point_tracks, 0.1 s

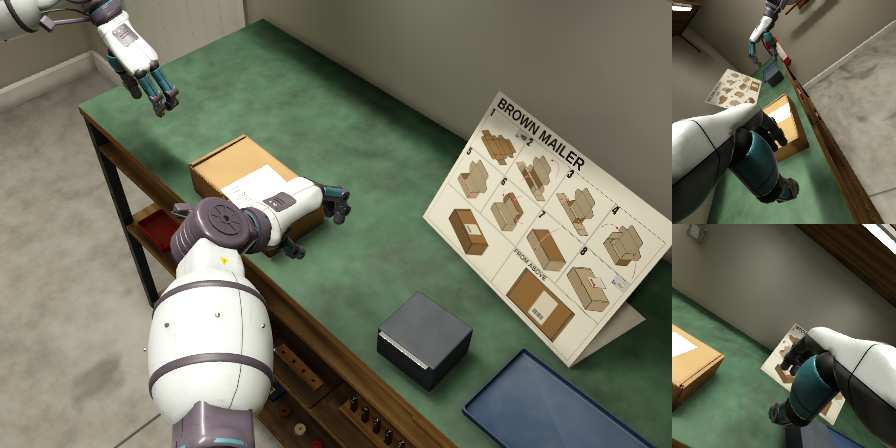R -35 11 1108, 32 41 86, 65 -75 12, 63, tips 21 16 153, 30 99 155, 6 100 155. L -382 -255 1382, 9 61 79, -77 -46 44, 62, tips 21 -17 153, 30 -99 154, 6 -99 155. Base. Camera 1866, -1 -68 -73
0: (285.6, 197.2, 1.005)
1: (296.7, 248.7, 1.103)
2: (329.9, 210.9, 1.113)
3: (0.021, 0.016, 0.153)
4: (0.030, 0.099, 0.155)
5: (0.006, 0.100, 0.155)
10: (128.4, 50.3, 1.287)
11: (134.8, 90.4, 1.399)
12: (160.8, 105.6, 1.364)
13: (0.021, -0.017, 0.153)
14: (0.030, -0.099, 0.154)
15: (0.006, -0.099, 0.155)
base: (0.000, 0.000, 0.000)

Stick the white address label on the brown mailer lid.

0: (286.0, 197.0, 1.006)
1: (297.2, 248.5, 1.103)
2: (330.3, 210.9, 1.113)
3: (0.021, 0.017, 0.153)
10: (108.3, 34.0, 1.303)
11: (115.3, 74.3, 1.416)
12: (142.2, 88.5, 1.382)
15: (0.006, -0.100, 0.154)
